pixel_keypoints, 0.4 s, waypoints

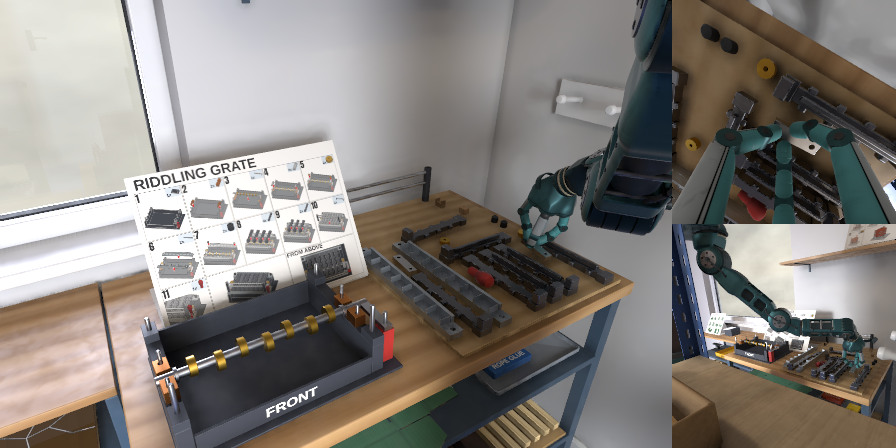R 441 32 1024, -10 76 64, 47 60 -65, 13, tips 0 -12 150, 14 8 151, -14 8 151. Base. Camera 562, -1 -89 -46

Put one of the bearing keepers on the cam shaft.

R716466508691525503698533512t500500499i494497497m506496497 B500500500
